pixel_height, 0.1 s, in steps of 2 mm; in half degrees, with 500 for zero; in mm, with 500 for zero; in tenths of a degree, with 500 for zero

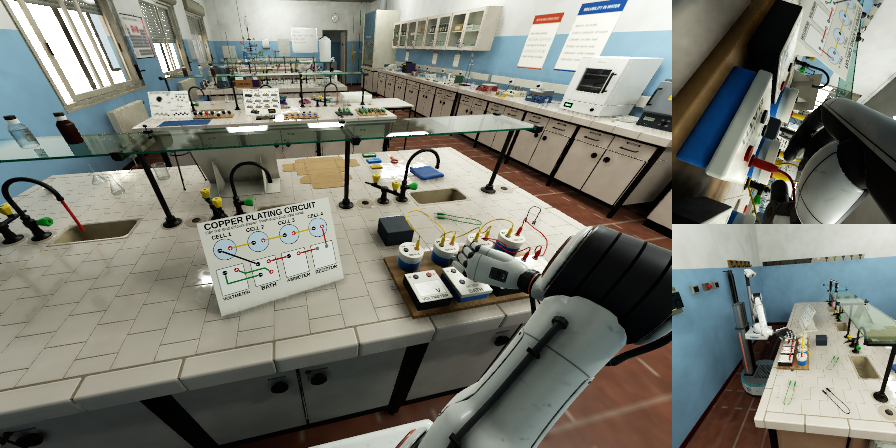R 452 588 620, 14 36 92, -98 -4 17, 17, tips 25 39 155, 24 94 157, 9 61 102, -14 57 93, -31 57 81. Base. Camera 1599, 0 58 81, 100 0 0

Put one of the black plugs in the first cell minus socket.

R468256506500500500501t500500500i500500500m499500504r500500501l501500502 B500500500
